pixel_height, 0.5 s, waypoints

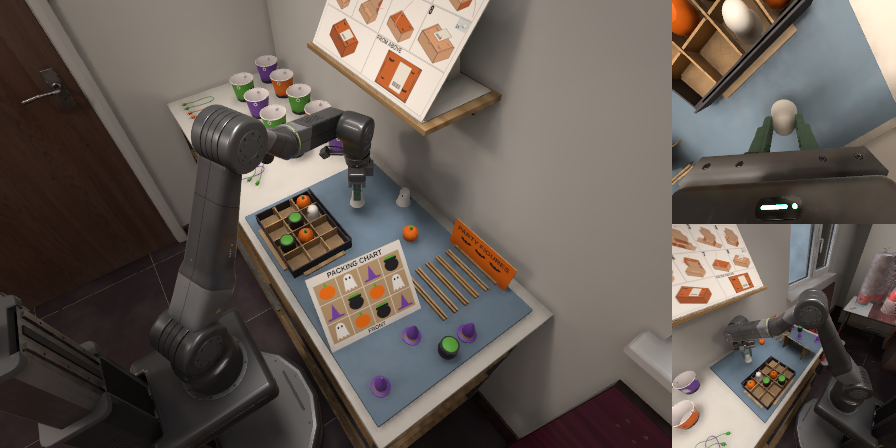R 28 792 765, 0 100 0, 4 0 100, 31. Base. Camera 883, -3 78 63, 100 4 0

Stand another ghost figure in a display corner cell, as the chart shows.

R341187120499568500495 B500500500
